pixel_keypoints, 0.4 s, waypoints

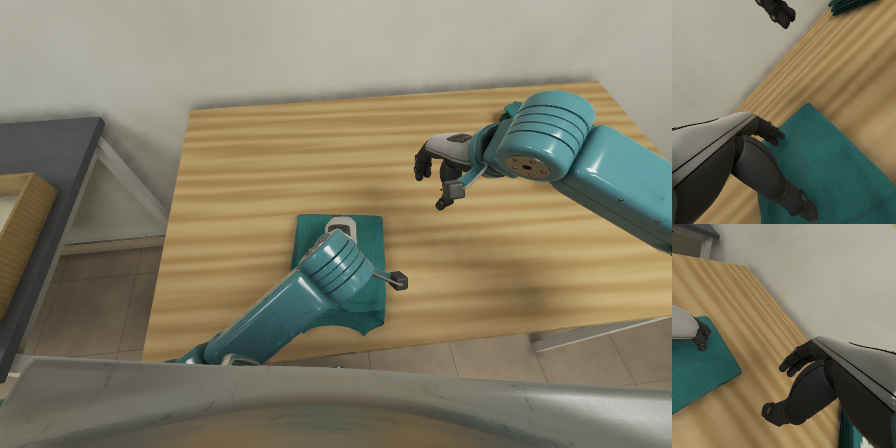R 165 -60 527, 1 55 84, -29 -80 52, 54, tips 15 15 124, 21 83 126, 4 85 125. L 13 63 590, 0 52 85, 2 85 -52, 96, tips 15 10 124, 21 -103 125, 4 -103 126. Base. Camera 1401, 0 -51 -86

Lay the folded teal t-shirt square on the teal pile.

R594380582586484559570432568t500493500i500503500m500501500 L494471484492566484496494482t500493501i500506501m500504499 B500500500
